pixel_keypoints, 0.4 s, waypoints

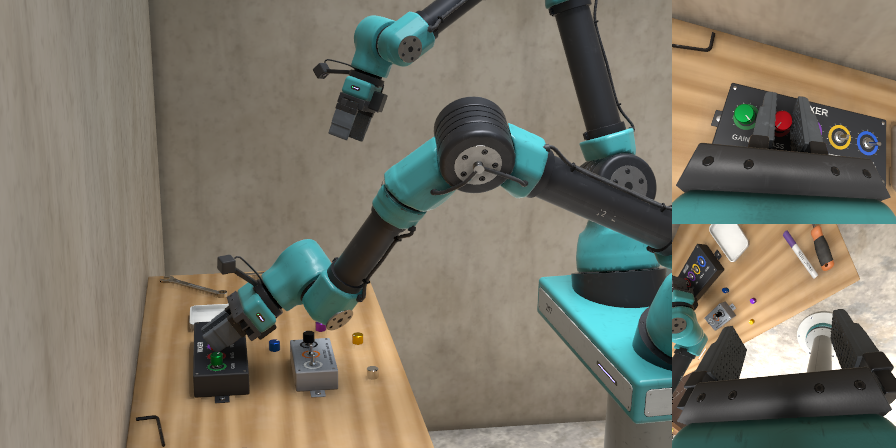R 23 -178 2171, -33 93 15, 30 -5 95, 94. L -201 187 1855, -81 59 2, -20 -31 93, 19. Camera 839, -1 -95 -32

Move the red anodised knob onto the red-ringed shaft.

R531274500 L436615503378676498380683507
